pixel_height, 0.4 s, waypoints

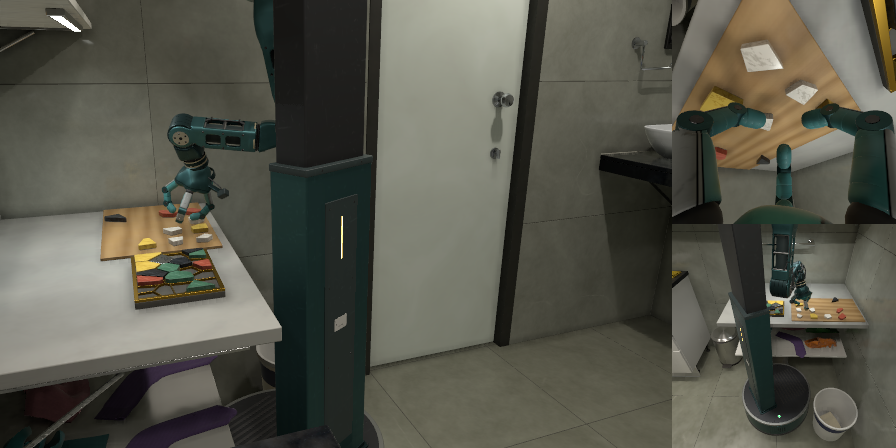R -399 403 1360, -39 92 3, -75 -29 -60, 45, tips 0 -31 137, 26 15 137, -27 15 137. Base. Camera 470, 0 29 96, 100 -1 0

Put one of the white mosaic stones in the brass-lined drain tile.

R186213057515450467499t500501500i500500500m500500500 B500500500
